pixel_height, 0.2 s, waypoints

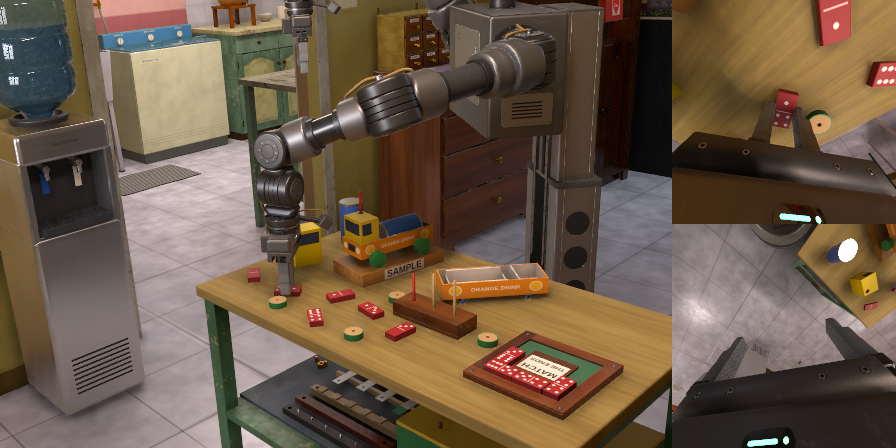R -94 271 1918, 0 100 0, 10 0 -99, 110. L -131 646 1442, 0 100 0, -14 0 -99, 25. Base. Camera 666, -2 34 94, 100 5 0

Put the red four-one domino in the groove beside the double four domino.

R302064394 L286280029500500500475
